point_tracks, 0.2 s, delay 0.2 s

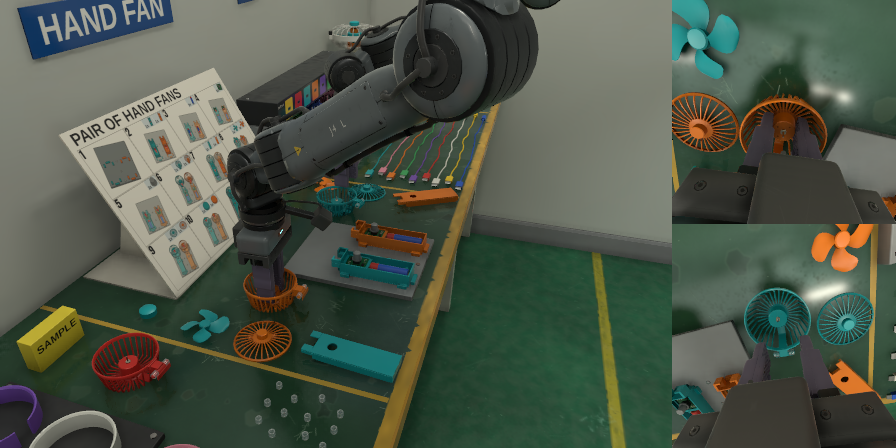R 21 -97 1054, 2 87 50, 42 -46 79, 36. L -104 102 827, 2 87 50, 28 -48 83, 25. Base. Camera 524, -2 -87 -50
0: (344.6, 117.8, 0.994)
1: (339.5, 180.5, 1.032)
2: (350.6, 169.8, 1.076)
10: (263.0, 221.9, 0.767)
11: (274.9, 279.2, 0.846)
12: (264.1, 295.7, 0.809)
base: (0.000, 0.000, 0.000)

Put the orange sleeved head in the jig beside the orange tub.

0: (342.7, 109.1, 1.037)
1: (337.7, 169.5, 1.075)
2: (348.7, 159.7, 1.119)
10: (262.9, 222.0, 0.767)
11: (274.2, 280.2, 0.843)
12: (264.6, 294.8, 0.810)
